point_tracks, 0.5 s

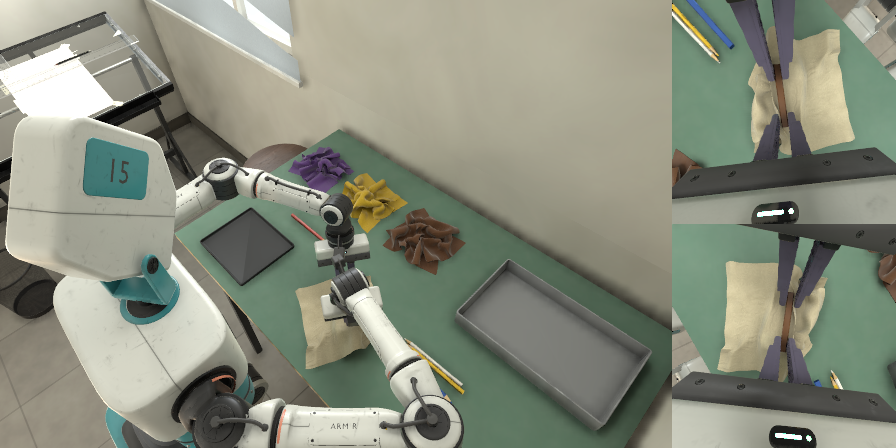R 42 238 1070, 6 44 89, 98 -18 2, 13. L 31 181 1134, 11 83 55, -99 17 -4, 16. Base. Camera 1025, -7 -65 -76
0: (350.8, 305.4, 0.963)
1: (345.6, 319.8, 1.070)
2: (358.5, 317.5, 1.070)
10: (342.1, 255.8, 1.068)
11: (340.1, 292.8, 1.133)
12: (353.7, 290.4, 1.135)
base: (0.000, 0.000, 0.000)

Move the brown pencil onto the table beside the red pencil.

0: (350.8, 305.4, 0.963)
1: (346.0, 319.8, 1.070)
2: (358.1, 317.5, 1.070)
10: (342.1, 255.8, 1.068)
11: (341.1, 292.6, 1.134)
12: (352.7, 290.5, 1.135)
